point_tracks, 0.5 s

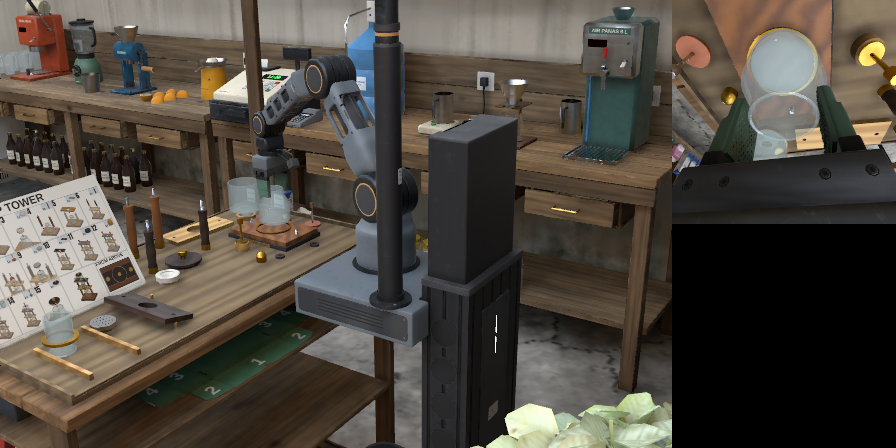R -176 -96 2249, 3 94 35, -62 29 -73, 57. Base. Camera 833, -4 -94 -34
0: (269.2, 146.5, 2.207)
1: (281.1, 184.8, 2.277)
2: (262.4, 192.0, 2.220)
base: (0.000, 0.000, 0.000)

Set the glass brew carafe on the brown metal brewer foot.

0: (267.5, 147.6, 2.217)
1: (278.5, 185.9, 2.285)
2: (261.5, 192.5, 2.234)
